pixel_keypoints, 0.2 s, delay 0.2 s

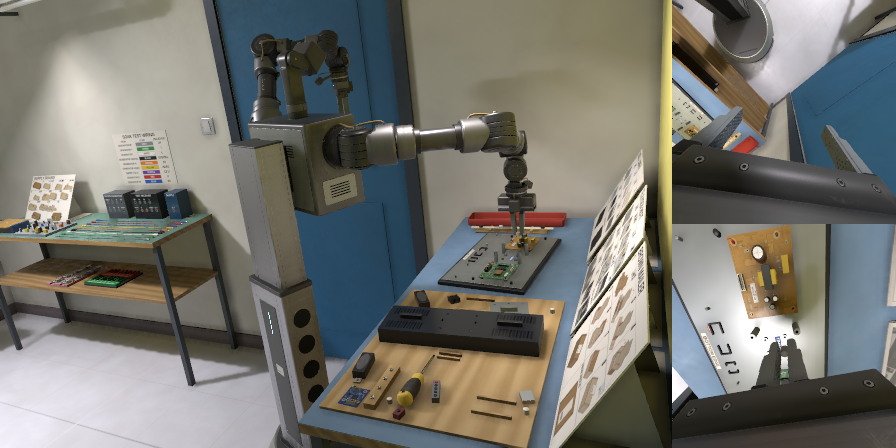R 592 22 1781, 15 94 30, 86 3 -50, 11. L 32 -434 2135, 14 94 30, -16 -27 95, 110. Base. Camera 738, -15 -94 -30

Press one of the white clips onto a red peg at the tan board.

R678456499677508498683509501 L503286499504331499510335499 B500500588
